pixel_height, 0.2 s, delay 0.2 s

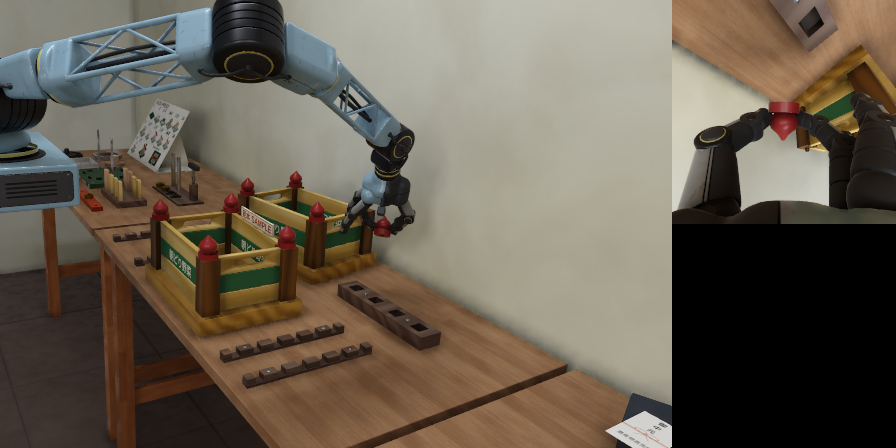R 154 461 1492, 7 88 48, -98 -4 21, 28, tips 0 -27 175, 30 95 176, 0 24 177, -30 94 176. Base. Camera 648, 2 30 95, 100 -7 0

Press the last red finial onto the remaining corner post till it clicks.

R374203217536500491485t500521492i500500500m500468486r500500500 B500500500
